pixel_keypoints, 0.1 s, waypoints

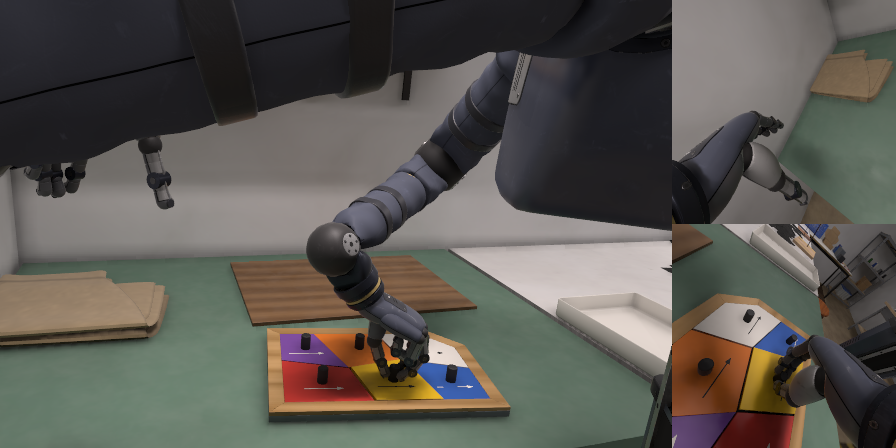R 87 219 798, -6 95 29, 99 3 10, 8, tips 15 35 124, 24 58 125, 6 57 125, -10 43 56, -22 42 50. L -226 -35 540, -7 96 27, 96 14 -26, 96, tips 15 12 123, 21 -106 124, 4 -106 125, -13 -107 122, -28 -104 102. Base. Camera 456, 7 -96 -27

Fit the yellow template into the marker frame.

R562608501549718500562717499t500501500i500500500m500500500r500500500l500500500 L274264501 B500500500
